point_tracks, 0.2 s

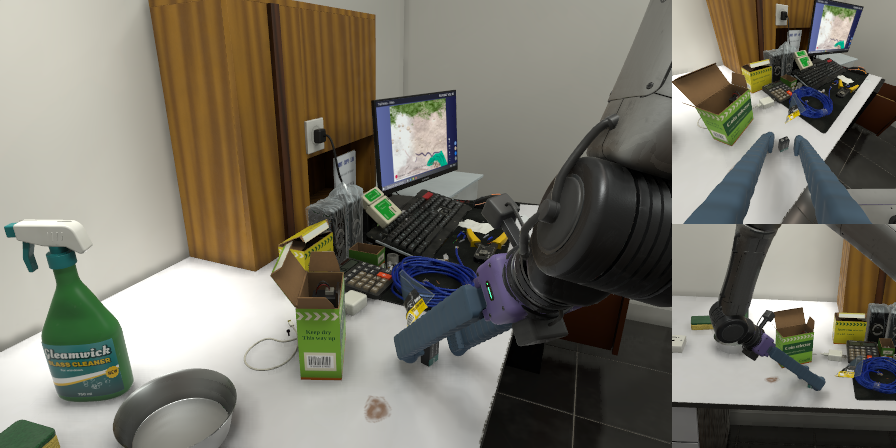R 149 177 668, -10 42 90, 98 -10 16, 52. Camera 449, -3 -94 -34
0: (462.4, 323.1, 0.560)
1: (410.8, 343.5, 0.663)
2: (455.8, 337.0, 0.674)

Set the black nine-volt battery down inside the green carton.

0: (449.3, 315.7, 0.563)
1: (408.0, 340.0, 0.668)
2: (455.2, 337.6, 0.669)
